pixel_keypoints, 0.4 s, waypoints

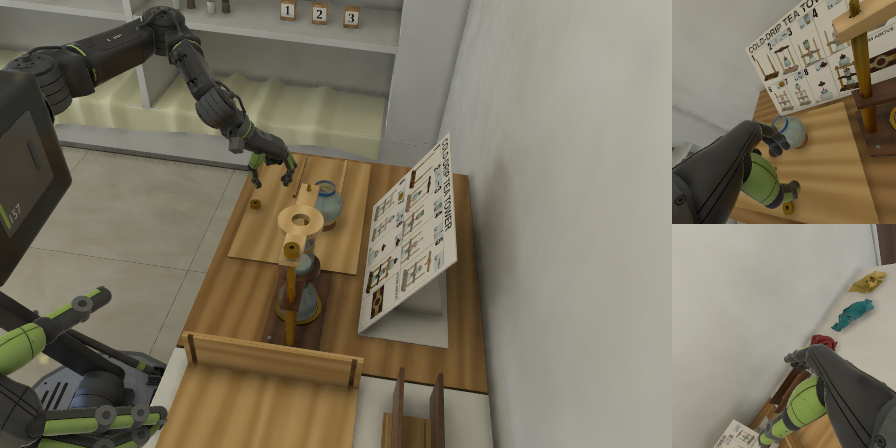R -180 113 440, 71 -18 69, 51 80 -32, 96, tips 15 -12 123, 21 106 124, 4 106 125, -13 107 122, -28 104 102. L -147 -98 1186, -6 73 68, -94 18 -28, 46, tips 15 -16 124, 24 -78 125, 6 -77 125, -10 -41 66, -21 -39 59. Base. Camera 1699, 7 -73 -68

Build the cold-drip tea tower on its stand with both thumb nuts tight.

R129786501263609501315788500i500500500r500500500 L417395625407458614430446621t500500500i500500500r500500500l500500500 B500500500
